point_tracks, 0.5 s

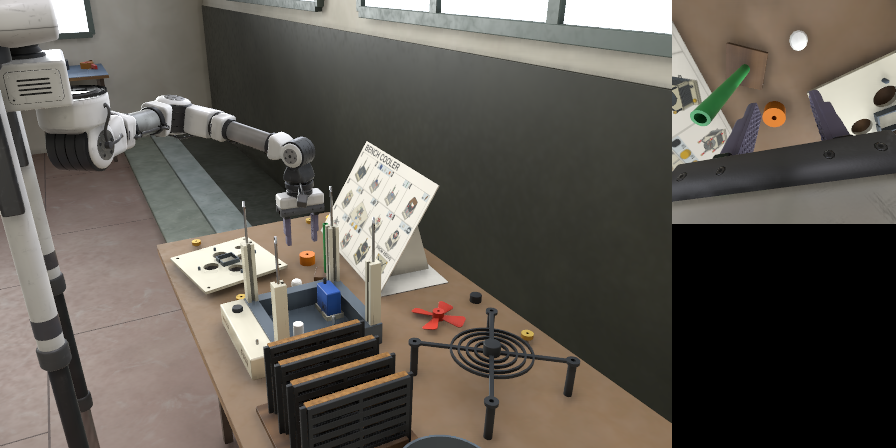R -87 36 1491, 2 92 39, -93 15 -33, 57. Base. Camera 725, -2 -92 -40
0: (298.7, 192.5, 1.444)
1: (314.9, 234.6, 1.504)
2: (286.0, 239.5, 1.479)
base: (0.000, 0.000, 0.000)

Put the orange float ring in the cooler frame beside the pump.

0: (303.5, 194.2, 1.515)
1: (320.4, 235.3, 1.568)
2: (290.4, 237.7, 1.558)
